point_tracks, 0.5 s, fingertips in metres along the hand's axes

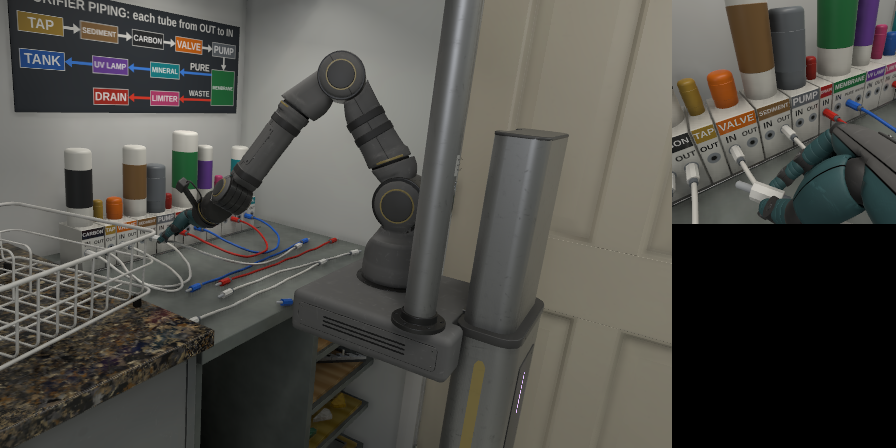R -376 30 1138, -79 62 0, -15 -19 97, 1, tips 12 29 104, 13 48 106, 6 37 54. Base. Camera 447, 9 -96 -26
0: (205.2, 202.5, 1.138)
1: (160.9, 237.7, 1.127)
2: (162.6, 235.6, 1.148)
3 thumb: (0.012, 0.029, 0.104)
4 index: (0.013, 0.048, 0.106)
5 middle: (0.006, 0.037, 0.054)
base: (0.000, 0.000, 0.000)

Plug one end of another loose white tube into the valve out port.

0: (177.6, 207.2, 1.156)
1: (142.8, 239.7, 1.191)
2: (149.3, 238.9, 1.209)
3 thumb: (0.018, 0.063, 0.085)
4 index: (0.021, 0.014, 0.084)
5 middle: (0.006, 0.038, 0.053)
